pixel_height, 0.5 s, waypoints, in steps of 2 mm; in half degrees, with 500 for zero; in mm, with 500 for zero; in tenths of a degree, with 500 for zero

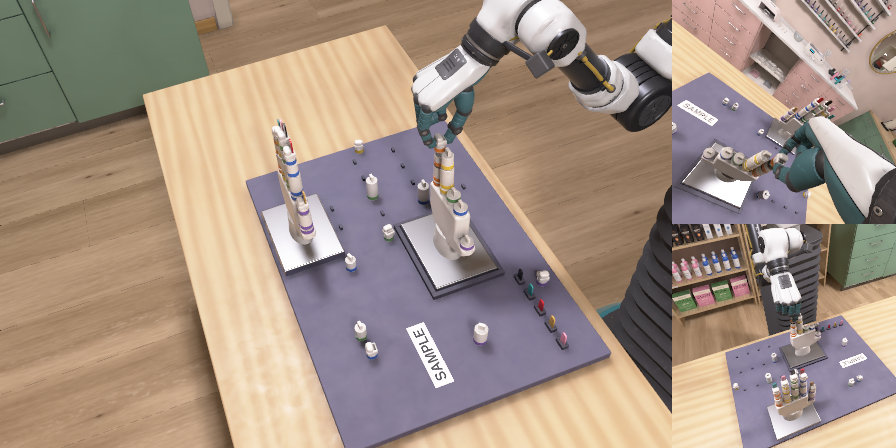R 92 696 747, -3 100 0, -95 -3 -30, 3, tips 15 35 124, 16 60 125, 7 46 63, -10 43 56, -22 41 51. Base. Camera 1783, -7 76 65, 100 9 0

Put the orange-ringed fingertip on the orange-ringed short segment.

R442143538500499502497t502518494i503484494m500499501r500499500l500500500 B500500500
